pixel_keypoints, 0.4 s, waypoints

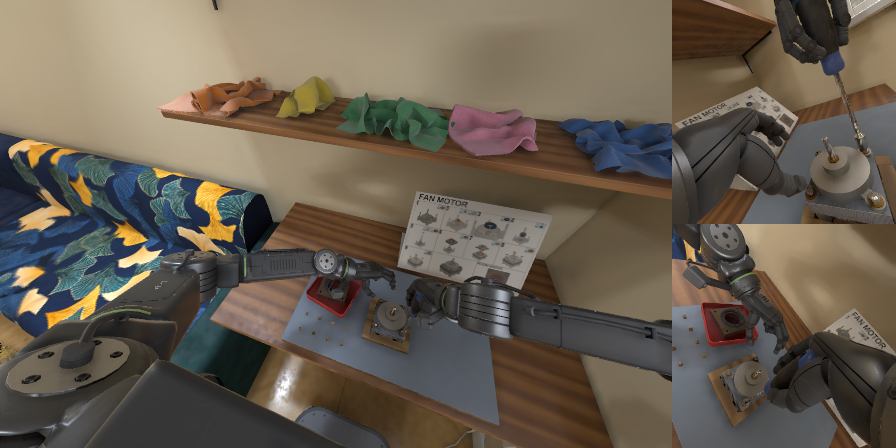R 182 193 517, -9 75 66, -10 -66 74, 19, tips 12 22 104, 20 52 105, 5 56 105, -9 36 47, -18 35 43. L 134 191 652, 48 73 48, -86 48 13, 49, tips 13 -8 104, 20 -70 106, 5 -70 105, -8 -34 55, -18 -33 50. Base. Camera 751, 0 -70 -71

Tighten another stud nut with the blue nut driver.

R592575501584629510573621475t500509498i499498499m500493498r500500500l500500500 L527556500533605501556587499t500500500i500500500m500500500r500500500l500500500 B500500500
